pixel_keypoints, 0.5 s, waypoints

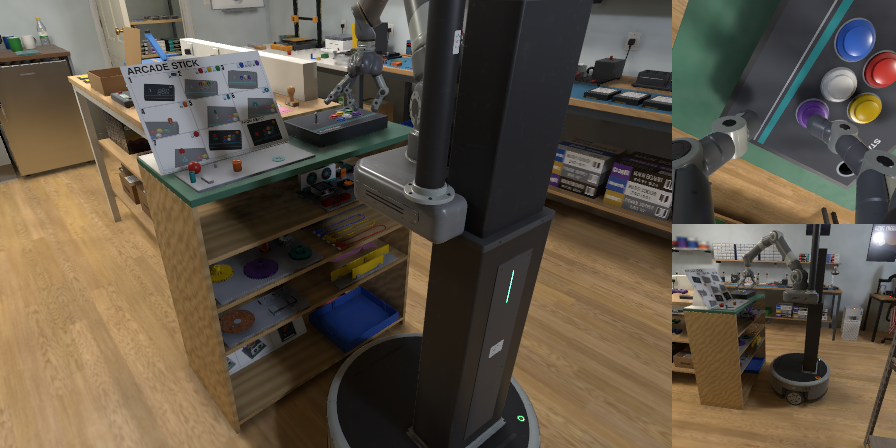R 98 -405 1481, 1 87 49, -94 -15 30, 43, tips 0 -34 176, 30 125 157, 0 32 178, -30 124 157. Base. Camera 1335, -2 -87 -49

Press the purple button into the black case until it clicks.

R528274506535330506520328504t500502500i500499500m500500500r500499501 B500500500
